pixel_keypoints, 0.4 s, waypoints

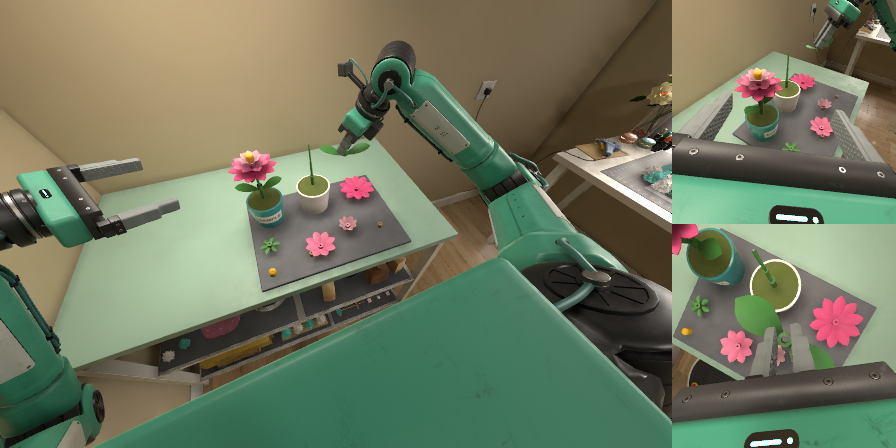R 21 -197 576, -39 37 84, 53 -66 53, 15. L -305 -65 368, 59 -41 69, 75 59 -29, 110. Camera 1400, 0 -61 -79

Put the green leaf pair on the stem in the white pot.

R504299498481367489485359485 L206481501336473501296409500
